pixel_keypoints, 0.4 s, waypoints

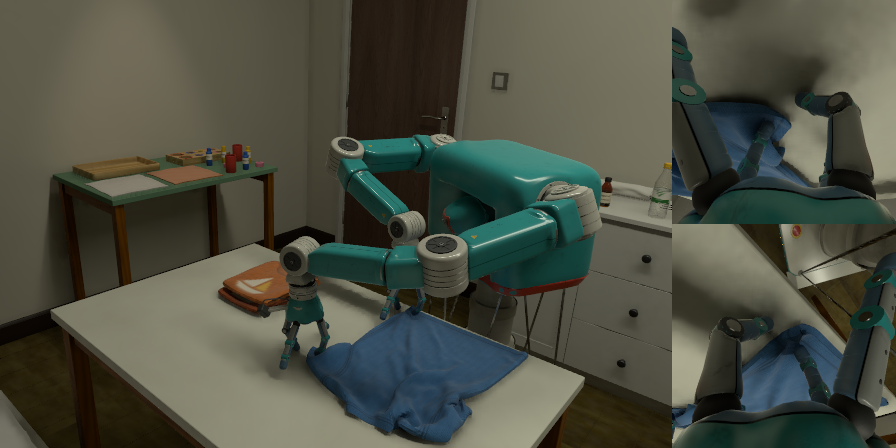R 176 212 1354, 3 96 27, 75 16 -64, 34, tips 0 -24 123, 94 0 111, 0 24 123, -96 0 108. L -63 270 1166, 4 96 29, -90 -9 43, 35, tips 0 24 123, 96 0 108, 0 -24 123, -92 0 112. Base. Camera 655, 3 -94 -33

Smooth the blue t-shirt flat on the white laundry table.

R570558500564622495577628501t500508500i503500497m500491500r500500500 L468609499464683496481687501t500494501i500500500m500509500r496500496 B500500500
